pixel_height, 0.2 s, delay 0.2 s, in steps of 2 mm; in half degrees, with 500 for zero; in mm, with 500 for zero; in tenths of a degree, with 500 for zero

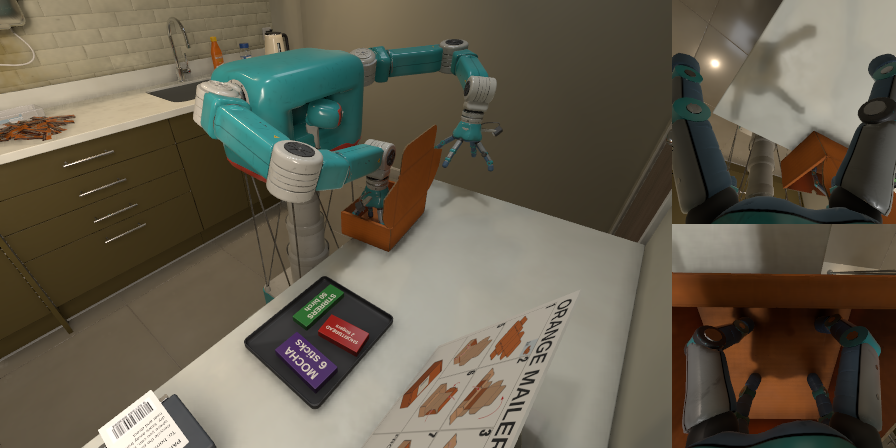R 97 562 785, 0 100 0, -18 0 98, 86, tips 0 -49 123, 50 0 123, 0 50 123, -49 0 123. L 368 459 951, -12 99 -11, 71 0 -71, 126, tips 0 95 108, 95 0 109, 0 -95 109, -95 0 109. Base. Camera 1377, -2 58 81, 100 3 0

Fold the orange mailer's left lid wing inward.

R374226403499500500498t500500500i492500501m500498501r496500501 L444162457498494501500t500501500i500500500m500500501r499500500
